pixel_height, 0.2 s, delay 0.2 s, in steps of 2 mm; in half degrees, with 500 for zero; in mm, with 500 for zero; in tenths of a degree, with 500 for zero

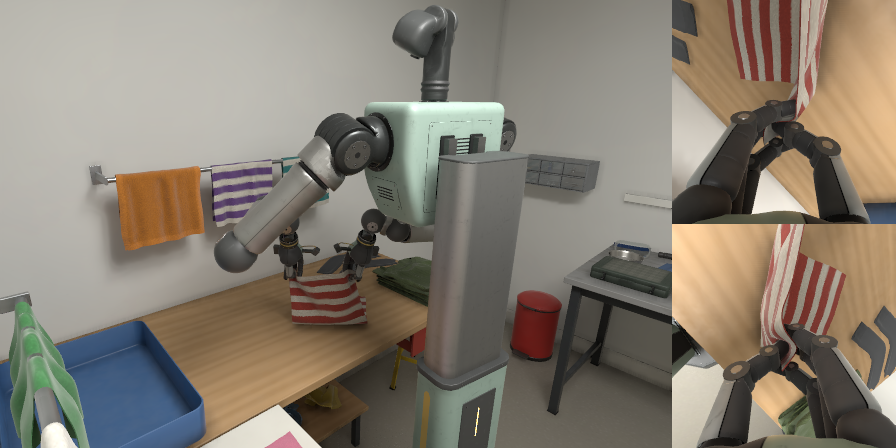R 55 579 1253, -27 93 27, -27 -34 90, 0, tips 0 -3 144, 23 -4 145, 0 10 150, -23 -12 139. L -143 581 1264, 2 93 37, -13 37 -92, 0, tips 0 -5 140, 23 7 142, 0 -14 151, -23 11 139. Base. Camera 1550, 0 30 95, 100 -1 0

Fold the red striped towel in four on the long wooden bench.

R352273482495502496500t500525483i500489493m500475489r500499499 L294271484493502502501t500484488i500506496m500530486r500500500 B500500500
